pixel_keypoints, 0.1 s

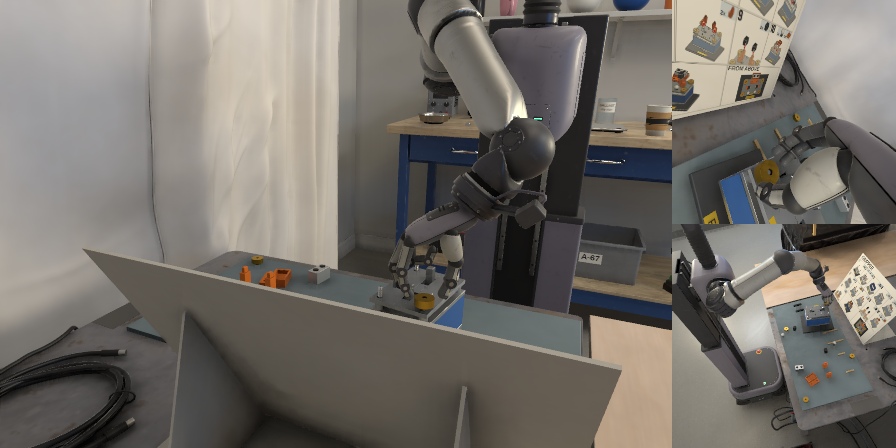R 113 82 603, -1 95 30, -99 -5 13, 29, tips 13 19 104, 20 60 106, 5 60 105, -8 34 55. Base. Camera 1146, 0 -95 -31

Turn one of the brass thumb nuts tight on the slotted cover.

R595445497605580517572589479t499500500i500500500m500500500r500500500 B500500500
